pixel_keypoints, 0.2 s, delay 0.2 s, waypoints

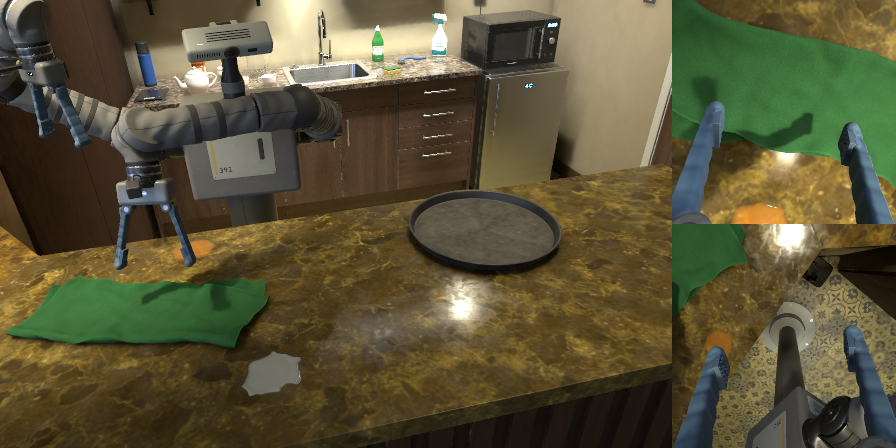R -593 -192 1091, 5 86 50, -83 -24 50, 124. L -357 74 991, 5 98 20, -100 4 3, 124. Camera 645, -5 -86 -51

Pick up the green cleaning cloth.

R210285500249375500212360500 L294494483264587479336584475
